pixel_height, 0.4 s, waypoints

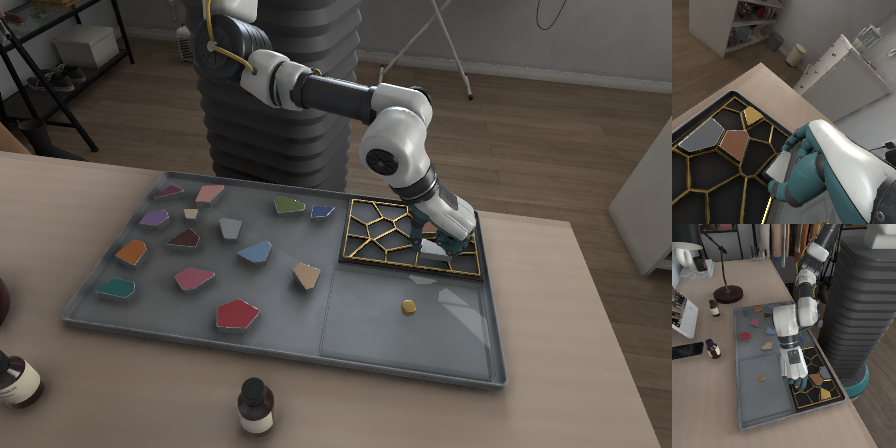R 193 493 458, -1 100 0, 99 1 -13, 29, tips 14 16 124, 15 77 125, 7 45 63, -10 43 56, -22 42 50. Base. Camera 544, 4 70 72, 100 -5 0

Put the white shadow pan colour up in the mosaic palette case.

R435248048500500499484t501512499i501488498r500500500l501499501 B500500500
